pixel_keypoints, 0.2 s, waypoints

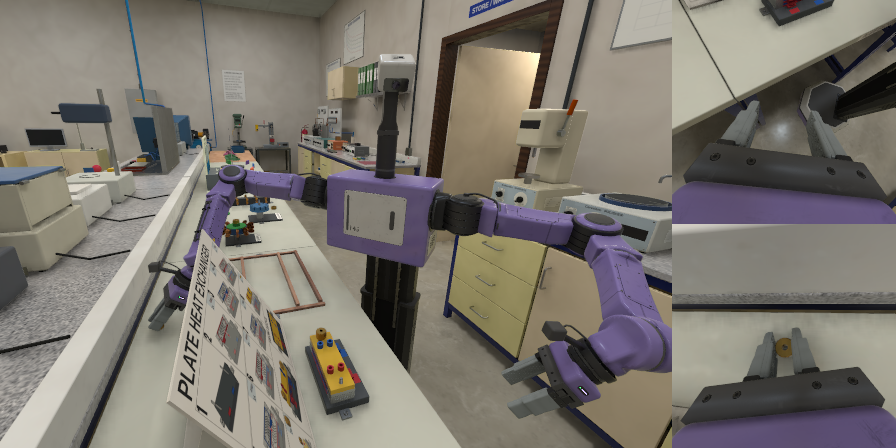R -495 269 833, -58 81 -7, -51 -29 81, 24. L 333 312 565, -65 61 45, 35 -29 89, 67. Base. Camera 1505, 2 -94 -33

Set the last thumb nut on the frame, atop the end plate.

R361561512343623525340614515 L741709501 B500500500
